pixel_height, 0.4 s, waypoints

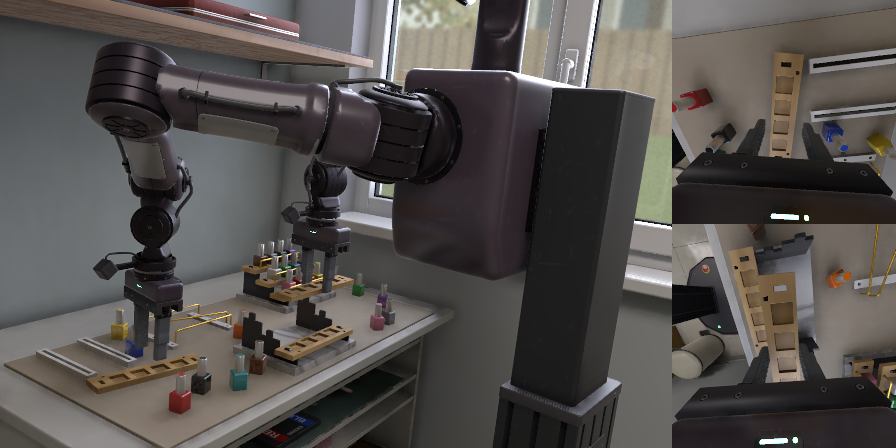R -7 342 1210, 0 100 0, -79 0 61, 41. L -272 413 996, 0 100 0, -70 0 71, 52. Base. Camera 470, 2 18 98, 100 -9 0

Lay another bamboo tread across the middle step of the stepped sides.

R300298109499493500495 L149345057 B500500500
